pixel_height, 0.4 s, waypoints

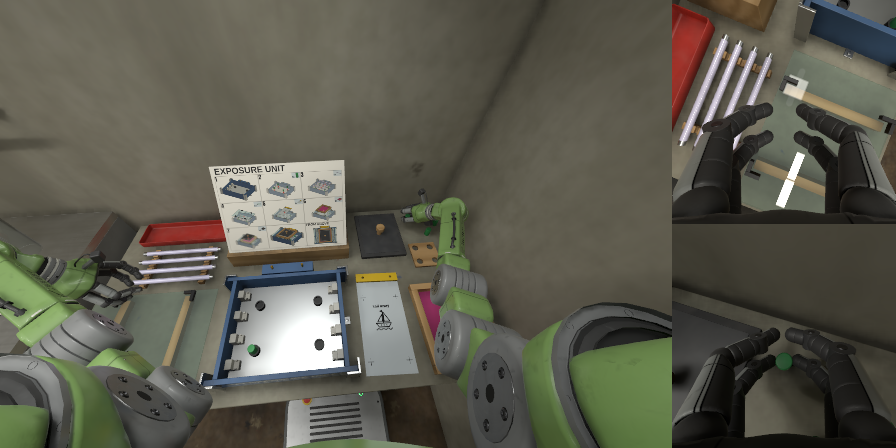R 307 720 647, -29 72 63, 91 0 42, 5, tips 18 -11 145, 18 9 144, -18 17 147, -18 -17 147. L -570 597 259, 38 91 18, 43 0 -90, 25, tips 18 21 146, 18 -20 146, -18 -20 146, -18 20 146. Base. Camera 767, 0 78 63, 100 0 0

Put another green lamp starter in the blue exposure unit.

R406208078500497500512t500495502i500507503m500499500r500502500 L131285170500500500501t500500500i500500500m500500500r500500500 B500500500
